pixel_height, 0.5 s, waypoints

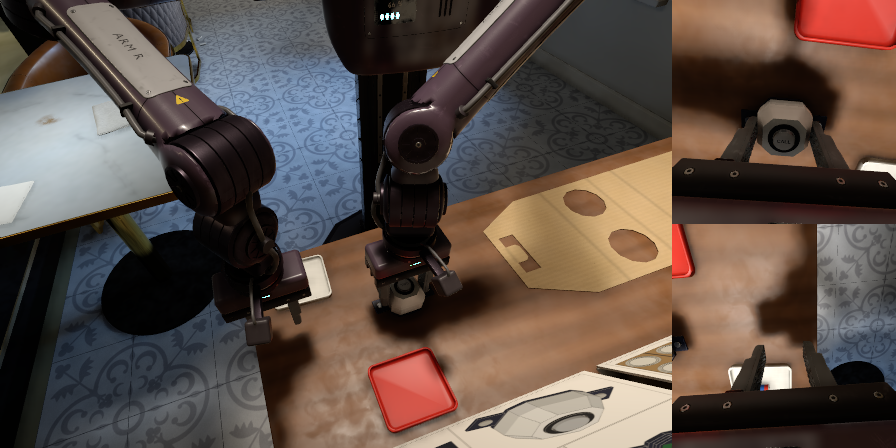R -127 482 248, 0 100 0, -95 0 -31, 42. L 63 520 311, 0 100 0, -95 0 -31, 57. Base. Camera 544, -7 75 66, 100 9 0

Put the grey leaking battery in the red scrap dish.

R277320062 L403283044500500500490
